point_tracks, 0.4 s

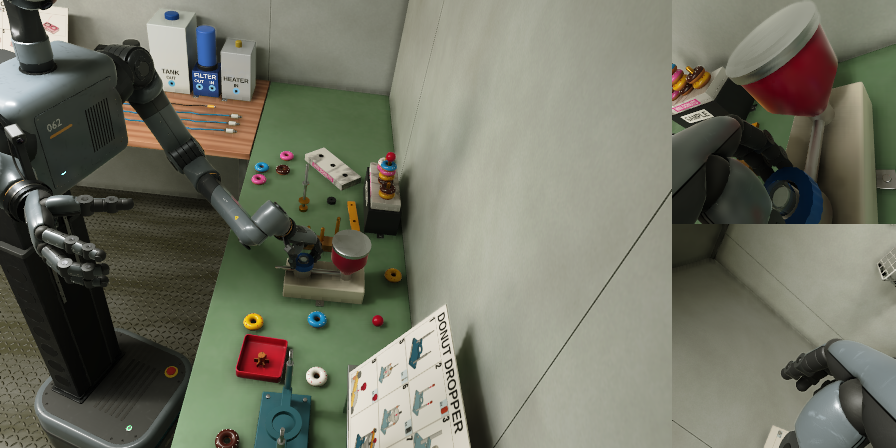R -308 10 706, 99 11 10, 0 66 -75, 96, tips 17 -13 122, 29 106 123, 6 107 125, -18 107 121. L -93 105 1481, -11 75 65, -81 32 -50, 51, tips 17 -13 124, 27 -81 125, 6 -81 125, -13 -40 61. Base. Camera 1171, 12 -74 -66
0: (18.1, 220.7, 0.694)
1: (123.2, 203.7, 0.750)
2: (95.6, 260.5, 0.662)
3: (0.017, -0.013, 0.122)
4: (0.029, 0.106, 0.123)
5: (0.006, 0.107, 0.125)
6: (-0.018, 0.107, 0.121)
10: (305.7, 228.5, 1.403)
11: (292.0, 264.0, 1.463)
12: (312.8, 255.3, 1.499)
13: (0.017, -0.013, 0.124)
14: (0.027, -0.081, 0.125)
15: (0.006, -0.081, 0.125)
16: (-0.013, -0.040, 0.061)
base: (0.000, 0.000, 0.000)

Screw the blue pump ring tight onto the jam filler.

0: (18.4, 220.7, 0.694)
1: (123.4, 203.7, 0.750)
2: (95.8, 260.6, 0.662)
10: (305.7, 229.0, 1.403)
11: (293.2, 257.1, 1.486)
12: (312.1, 262.5, 1.478)
13: (0.018, -0.025, 0.123)
14: (0.026, -0.073, 0.124)
15: (0.006, -0.074, 0.123)
16: (-0.013, -0.041, 0.057)
